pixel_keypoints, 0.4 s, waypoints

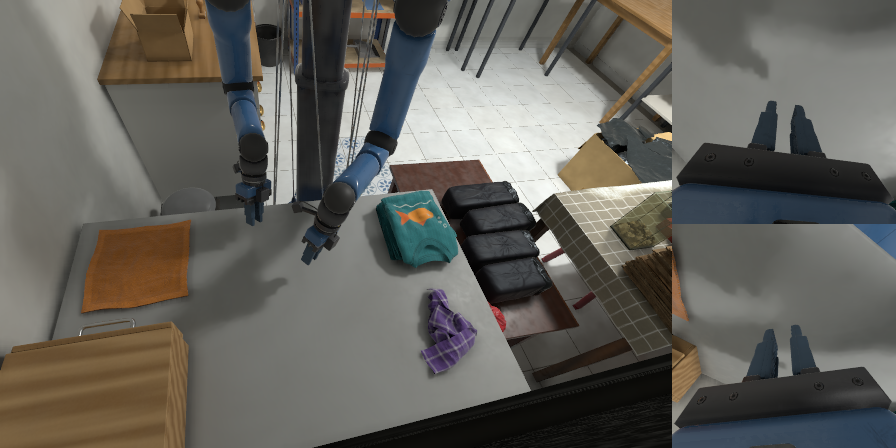R -245 -15 1002, -12 84 53, 58 -37 72, 21. L -73 91 934, -36 69 63, 54 -40 74, 21. Base. Camera 900, 10 -58 -81

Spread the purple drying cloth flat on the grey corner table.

R418441509 L488507507 B500500500
